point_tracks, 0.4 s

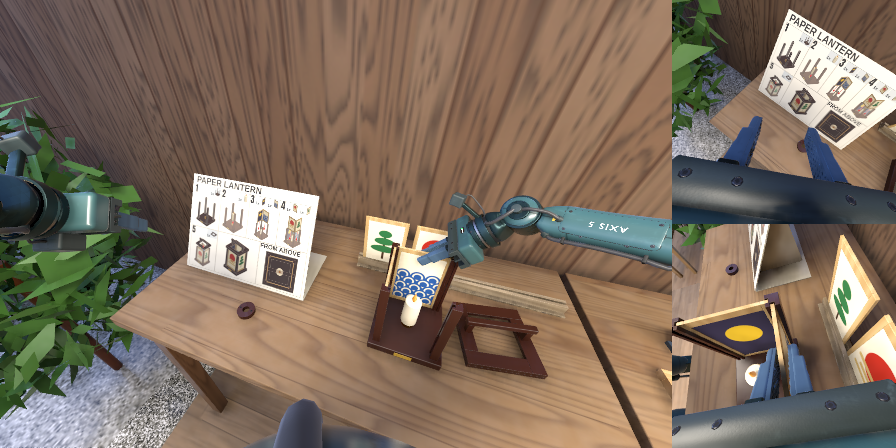R 207 77 581, -65 44 61, 33 -56 76, 12. L -361 4 414, -9 14 99, 99 -7 10, 52. Base. Camera 607, 0 -80 -60
0: (474.5, 234.8, 0.507)
1: (422.8, 260.6, 0.569)
2: (423.7, 251.6, 0.593)
10: (41.1, 211.8, 0.296)
11: (142.1, 223.8, 0.417)
12: (95.4, 226.8, 0.411)
base: (0.000, 0.000, 0.000)

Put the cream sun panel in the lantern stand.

0: (474.5, 234.1, 0.507)
1: (422.7, 261.6, 0.564)
2: (423.8, 249.7, 0.596)
10: (41.1, 211.7, 0.296)
11: (142.1, 223.8, 0.417)
12: (95.4, 226.8, 0.411)
